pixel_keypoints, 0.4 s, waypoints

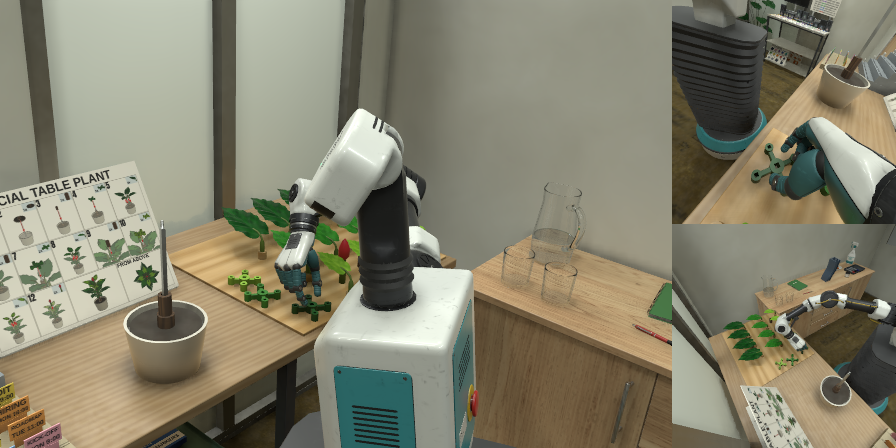R -56 154 1581, 26 94 19, -53 31 -79, 22, tips 15 21 125, 15 72 126, 7 43 74, -10 40 66, -21 39 60. Base. Camera 823, 6 -91 -40

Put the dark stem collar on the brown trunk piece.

R458540506480611507467624504t500500500i500500500m500501500r500500500l500500500
